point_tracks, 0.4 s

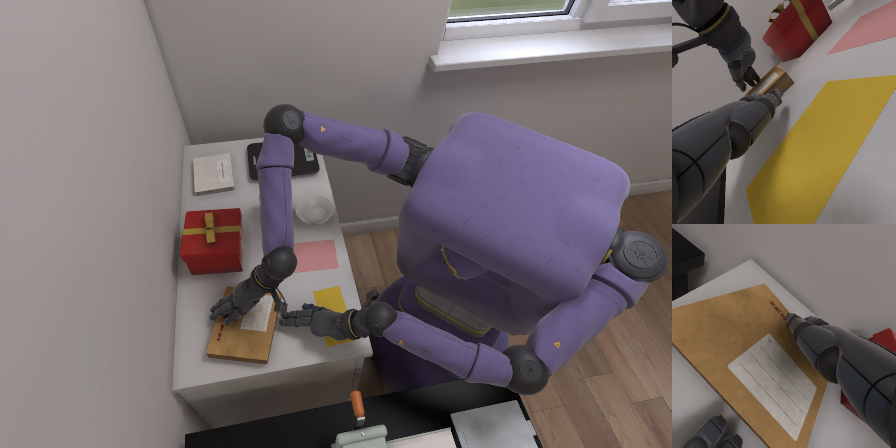R -200 212 978, 8 61 79, -99 11 1, 27, tips 51 88 63, 26 131 83, 7 131 83. L -42 259 989, -25 56 79, 96 26 11, 27, tips 51 -88 63, 26 -131 84, 7 -131 84. Camera 1721, 3 -62 -79
0: (238.8, 286.9, 0.884)
1: (261.7, 310.2, 0.978)
2: (242.2, 312.4, 0.979)
3: (0.051, 0.088, 0.063)
4: (0.026, 0.131, 0.083)
5: (0.007, 0.131, 0.083)
10: (329.2, 310.2, 0.894)
11: (327.0, 331.9, 0.992)
12: (308.3, 327.3, 0.986)
13: (0.051, -0.088, 0.063)
14: (0.026, -0.131, 0.084)
15: (0.007, -0.131, 0.084)

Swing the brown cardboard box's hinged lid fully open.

0: (238.7, 287.4, 0.886)
1: (261.7, 310.4, 0.980)
2: (243.3, 312.6, 0.981)
4: (0.026, 0.127, 0.088)
5: (0.007, 0.130, 0.084)
10: (326.9, 312.1, 0.892)
11: (324.5, 333.2, 0.990)
12: (305.8, 328.5, 0.984)
